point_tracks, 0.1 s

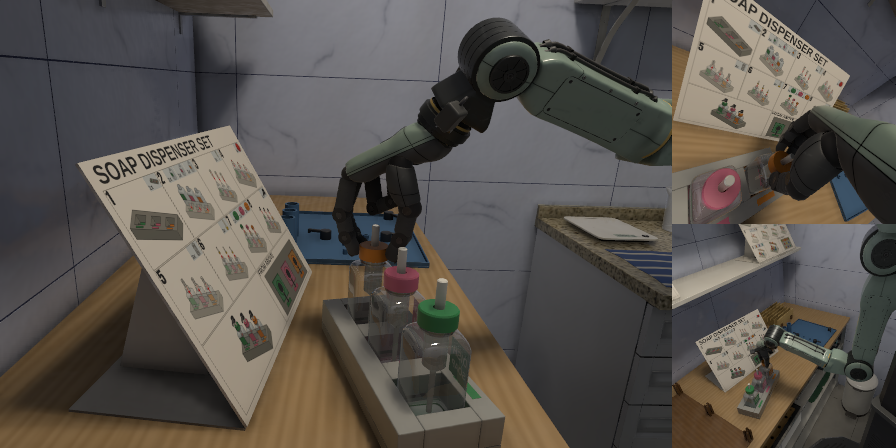R 51 27 622, -4 96 28, -84 -18 51, 32, tips 20 30 148, 31 81 150, 8 81 149, -13 52 68. Base. Camera 341, 4 -96 -28
0: (379.5, 151.3, 0.589)
1: (391.8, 247.6, 0.608)
2: (356.5, 239.6, 0.635)
3: (0.020, 0.030, 0.148)
4: (0.031, 0.081, 0.150)
5: (0.008, 0.081, 0.149)
6: (-0.013, 0.052, 0.068)
base: (0.000, 0.000, 0.000)

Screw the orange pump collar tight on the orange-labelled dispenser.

0: (379.1, 153.2, 0.587)
1: (384.4, 249.2, 0.608)
2: (363.7, 241.7, 0.634)
3: (0.022, 0.041, 0.146)
4: (0.030, 0.074, 0.149)
5: (0.008, 0.076, 0.148)
